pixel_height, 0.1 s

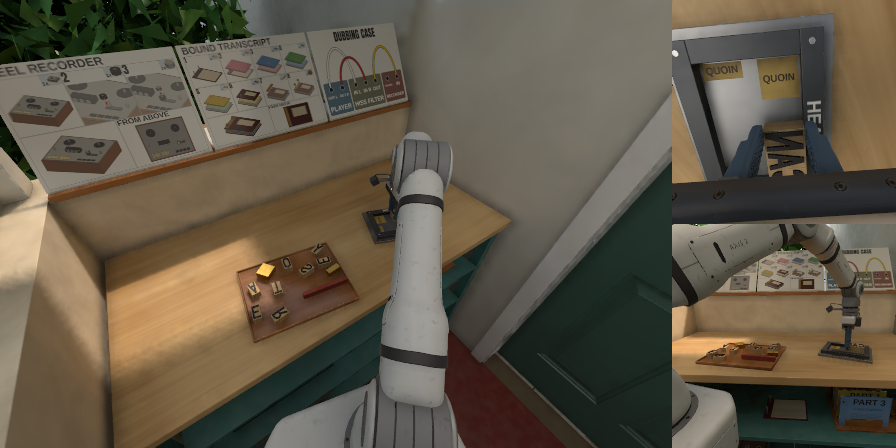R 210 655 773, 0 100 1, -20 -1 98, 41. Base. Camera 695, 0 68 73, 100 0 0

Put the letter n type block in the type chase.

R393211040501500500515 B500500500
